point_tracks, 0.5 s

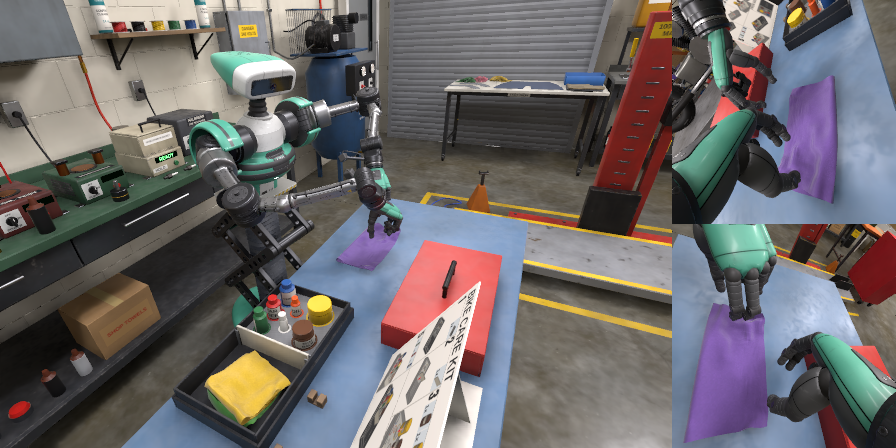R 134 26 1075, -12 82 55, 86 -20 47, 44, tips 15 17 124, 23 76 125, 6 76 125, -10 41 66, -21 39 59. L 133 -50 1211, 12 86 50, -3 -50 87, 44, tips 15 -18 124, 24 -76 125, 6 -77 125, -10 -40 66, -21 -39 59. Base. Camera 663, -5 -87 -49
0: (387.0, 197.4, 1.008)
1: (370.6, 233.7, 1.060)
2: (387.5, 229.3, 1.090)
3: (0.015, 0.017, 0.124)
4: (0.023, 0.076, 0.125)
5: (0.006, 0.076, 0.125)
6: (-0.010, 0.041, 0.066)
7: (-0.021, 0.039, 0.059)
10: (371.3, 176.1, 1.151)
11: (372.7, 204.2, 1.239)
12: (375.0, 212.8, 1.183)
13: (0.015, -0.018, 0.124)
14: (0.024, -0.076, 0.125)
15: (0.006, -0.077, 0.125)
16: (-0.010, -0.040, 0.066)
17: (-0.021, -0.039, 0.059)
base: (0.000, 0.000, 0.000)

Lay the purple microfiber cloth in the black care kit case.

0: (385.6, 195.8, 1.036)
1: (373.8, 233.2, 1.083)
2: (386.4, 225.3, 1.123)
4: (0.023, 0.077, 0.125)
6: (-0.010, 0.040, 0.066)
7: (-0.022, 0.040, 0.059)
10: (357.2, 179.1, 1.163)
11: (366.1, 208.6, 1.235)
12: (362.3, 216.1, 1.180)
13: (0.015, -0.017, 0.124)
16: (-0.010, -0.040, 0.065)
